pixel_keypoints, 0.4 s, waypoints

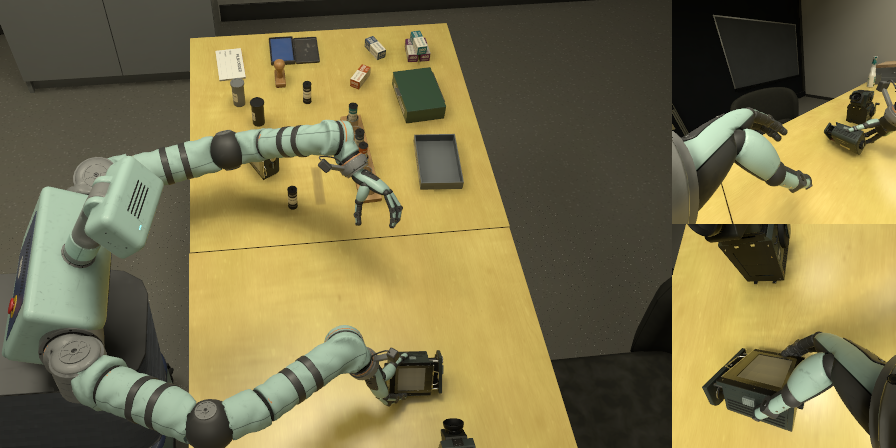R 139 317 1590, 68 -10 73, -7 98 20, 77, tips 13 -5 105, 18 82 106, 3 88 106. L 85 -5 1647, -1 98 19, -96 -6 28, 62, tips 13 -2 105, 17 -76 106, 3 -76 105. Camera 2258, 2 -60 -80

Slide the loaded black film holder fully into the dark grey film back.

R528759499567703497563755500t500516503i497491501m503484500 L539412500518493501558497499t500500500i500500500m500500500
